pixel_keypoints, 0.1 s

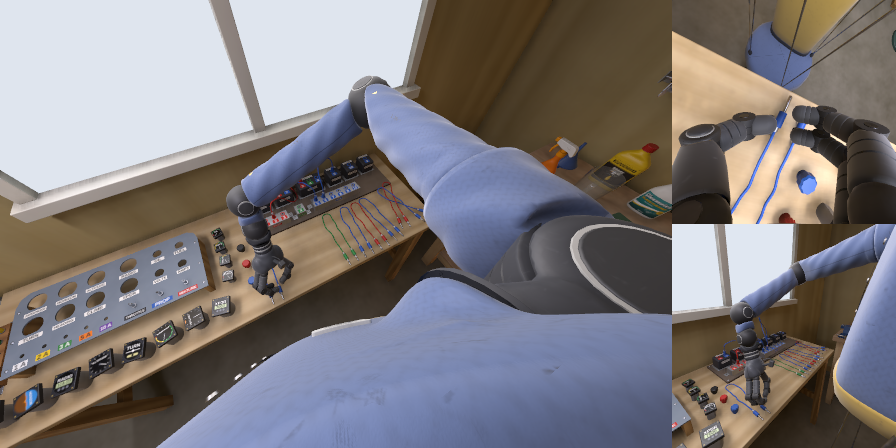R -210 227 824, 13 83 55, -64 50 -59, 16, tips 0 -20 158, 15 19 160, -15 19 160. Base. Head -24 57. Camera 861, 0 -55 -84

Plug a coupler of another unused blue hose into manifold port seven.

R435559523446589518440596526t500500500i500500500m500500500 B500500500 E501500
